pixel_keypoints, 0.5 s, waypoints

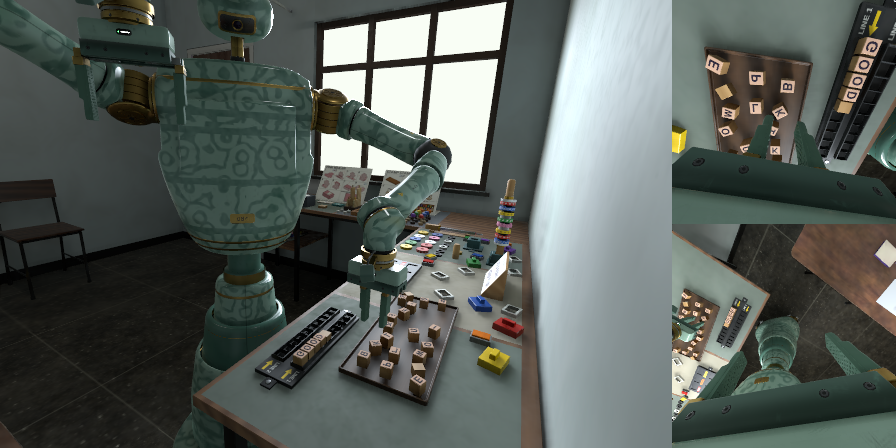R -304 -168 491, -4 97 25, -96 3 -27, 110. L 79 195 666, -3 97 25, -83 -17 53, 31. Base. Camera 437, 4 -97 -24

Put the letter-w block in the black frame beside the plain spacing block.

R293205500 L590581463573657467597671462 B500500500
